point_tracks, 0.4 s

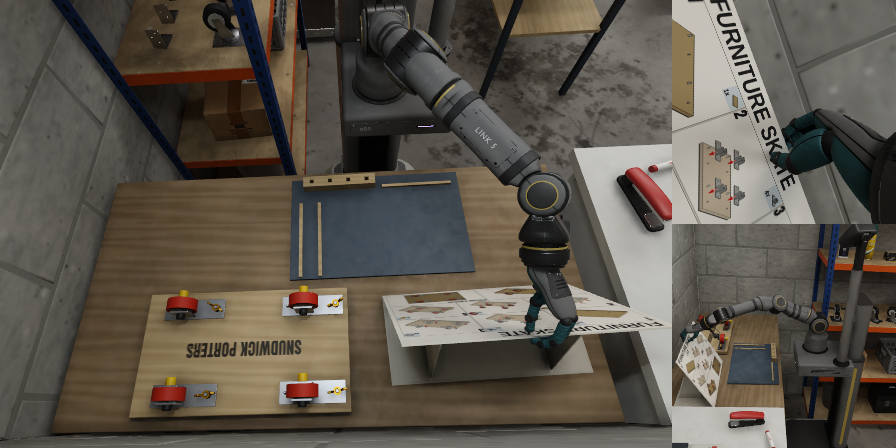R 310 167 606, -19 75 63, 33 65 -68, 8, tips 13 33 103, 20 56 105, 6 52 105. Base. Camera 890, -5 -44 -90
0: (577.6, 279.0, 0.530)
1: (526.7, 322.1, 0.615)
2: (538.8, 337.2, 0.596)
3: (0.013, 0.033, 0.103)
4: (0.020, 0.056, 0.105)
5: (0.006, 0.052, 0.105)
base: (0.000, 0.000, 0.000)

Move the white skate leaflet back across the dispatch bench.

0: (582.0, 260.0, 0.527)
1: (526.6, 302.6, 0.615)
2: (534.2, 313.5, 0.602)
3: (0.014, 0.042, 0.101)
4: (0.019, 0.050, 0.104)
5: (0.005, 0.047, 0.103)
